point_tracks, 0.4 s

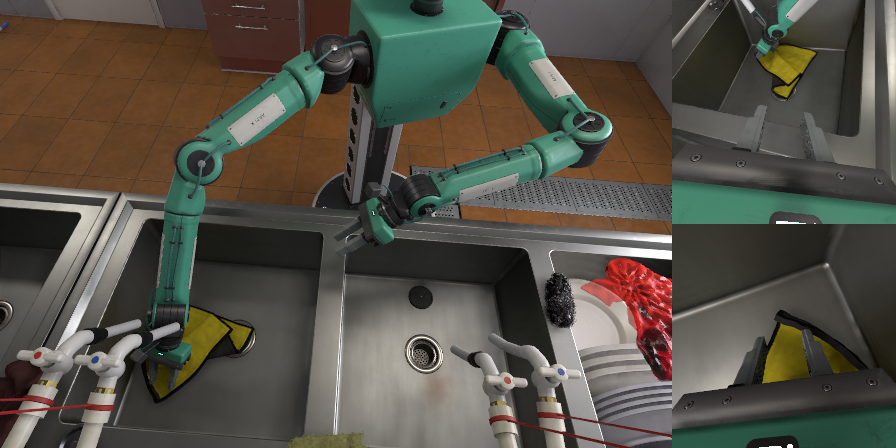R -449 406 952, -24 92 32, -96 -28 6, 40. L 10 44 847, -80 50 32, -9 -64 77, 40. Camera 1089, 4 -56 -83
0: (166.1, 342.3, 0.914)
1: (172.5, 383.6, 0.950)
2: (150.7, 376.6, 0.954)
10: (383.6, 215.7, 0.809)
11: (338.2, 233.6, 0.870)
12: (340.9, 251.2, 0.824)

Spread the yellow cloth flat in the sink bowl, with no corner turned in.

0: (180.6, 324.2, 0.913)
1: (184.2, 365.0, 0.953)
2: (164.6, 355.0, 0.963)
10: (383.3, 215.7, 0.808)
11: (338.0, 233.6, 0.870)
12: (340.6, 251.2, 0.824)
